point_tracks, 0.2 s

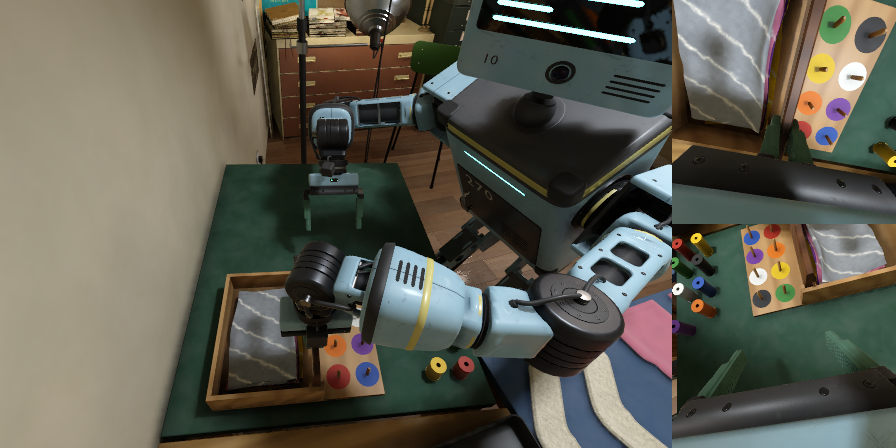R -6 1 767, 1 98 19, -99 3 -11, 110. L -39 212 582, -6 69 72, 99 -3 11, 12. Base. Camera 643, 6 -71 -70
0: (332.0, 172.8, 0.745)
1: (359.3, 222.4, 0.774)
2: (305.5, 224.2, 0.760)
10: (315.0, 306.7, 0.495)
11: (322.5, 338.9, 0.584)
12: (305.1, 340.1, 0.581)
base: (0.000, 0.000, 0.000)

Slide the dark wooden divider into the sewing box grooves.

0: (332.0, 172.8, 0.745)
1: (359.4, 222.4, 0.774)
2: (305.6, 224.3, 0.760)
10: (315.1, 308.7, 0.495)
11: (319.4, 339.7, 0.585)
12: (308.2, 340.4, 0.582)
